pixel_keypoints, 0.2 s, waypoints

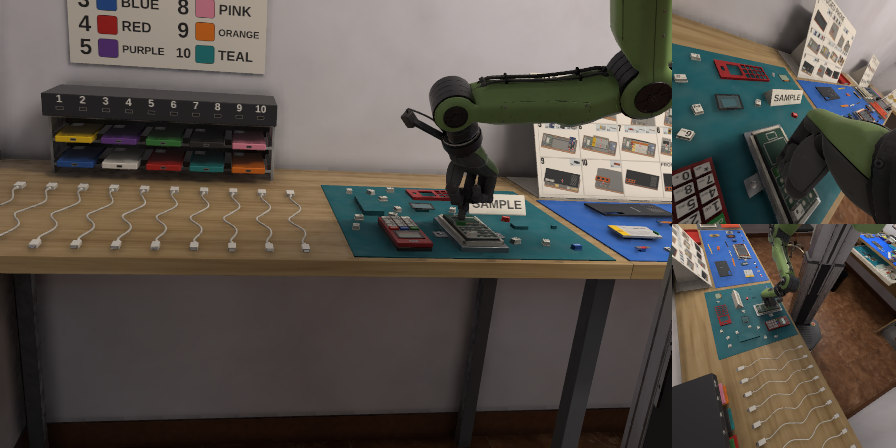R 224 -18 1122, -10 96 28, 70 -13 70, 0, tips 21 44 80, 17 48 125, 6 44 75, -10 40 66. Base. Camera 355, 7 -95 -31

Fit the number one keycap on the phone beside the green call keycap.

R635375497621476498628474498t500500500i500500500m500500500r500500500 B500500500
